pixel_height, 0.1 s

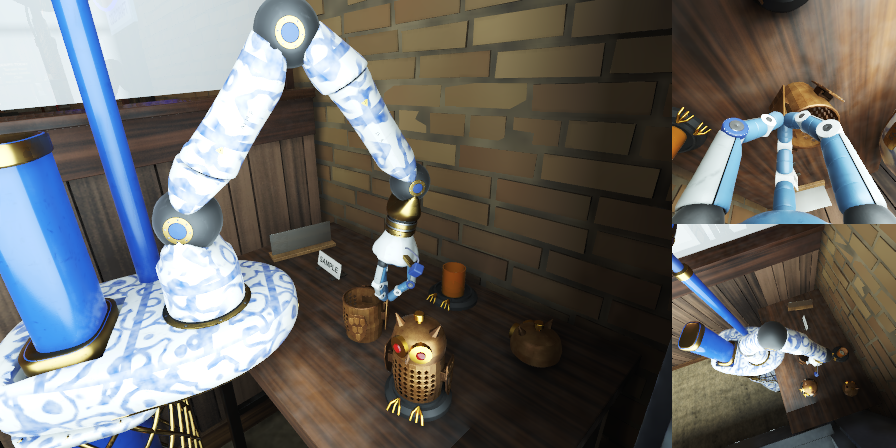R 78 451 681, -18 98 4, -95 -18 25, 0, tips 0 -9 146, 6 4 145, -5 4 146. Base. Camera 561, -3 38 92, 100 7 0

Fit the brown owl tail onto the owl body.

R386295104500500500503t500513493i483490488m516489488
